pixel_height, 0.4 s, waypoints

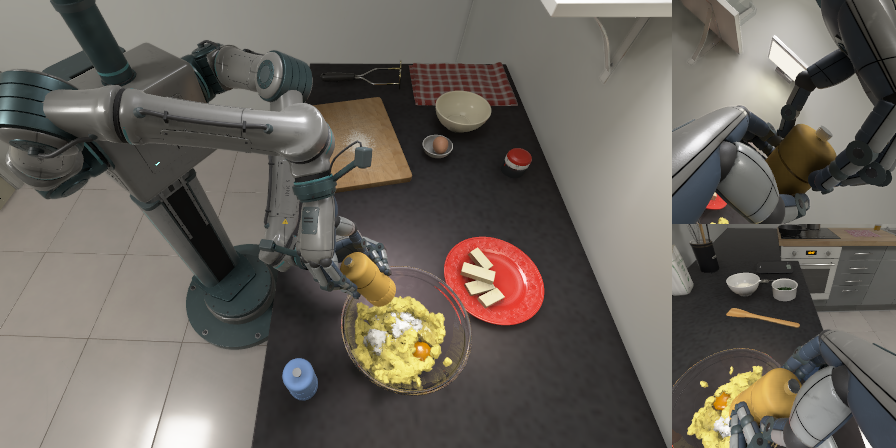R 21 498 253, 55 82 -12, -41 14 -90, 45, tips 14 17 122, 21 78 123, 4 76 123, -12 70 120, -28 72 107. L 43 529 250, 52 -14 -84, -74 43 -53, 46, tips 15 -16 122, 21 -76 123, 4 -77 123, -12 -76 119, -27 -72 108. Camera 714, -2 83 56, 100 2 0

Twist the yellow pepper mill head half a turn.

R355267216543563490485t504537487i500477496m501485496r500500500 L368277185500500500485t503457482i499524494m500515496r500508498l500500500
